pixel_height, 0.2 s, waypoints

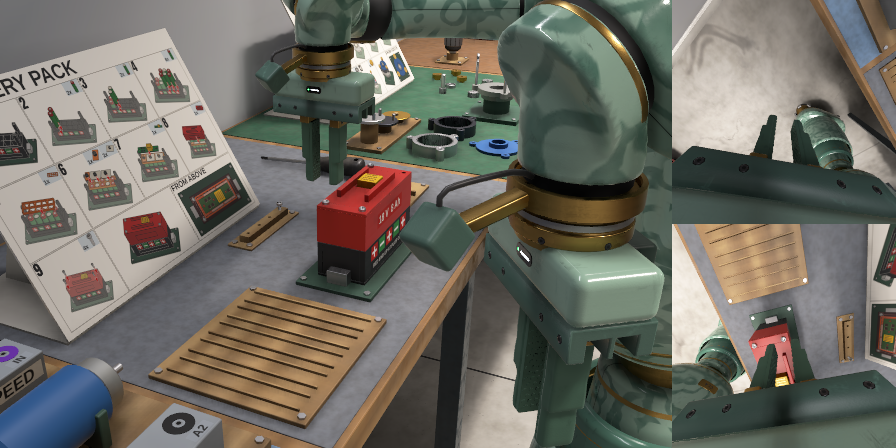R -15 326 846, 0 100 0, -89 0 45, 20. L 124 291 360, 0 100 0, -19 0 98, 21. Base. Camera 467, 0 42 91, 100 0 0

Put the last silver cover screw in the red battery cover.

R322133187500458500500 L543406176 B500500500
